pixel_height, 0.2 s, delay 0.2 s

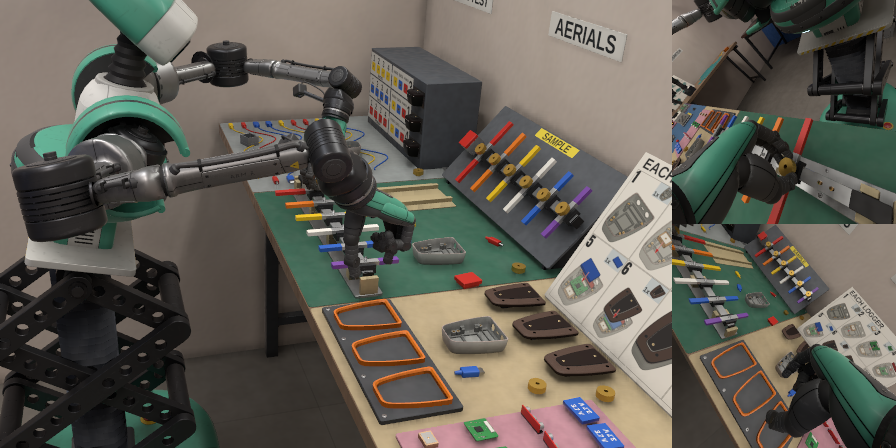R 69 498 941, 0 100 0, 75 0 66, 32, tips 15 14 125, 15 79 125, 7 44 74, -10 40 66, -21 39 59. L -22 598 1491, 1 100 0, 41 0 91, 17, tips 16 -31 124, 23 -63 125, 7 -64 125, -10 -43 56, -22 -41 51. Base. Camera 670, 1 42 91, 100 -4 0

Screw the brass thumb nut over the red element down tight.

R371261173500500500499t500501500i500500500m500500499r500500500l500500499 L315181073500610500485t500484495i499507498m500508497r500500500l500500500 B500500500
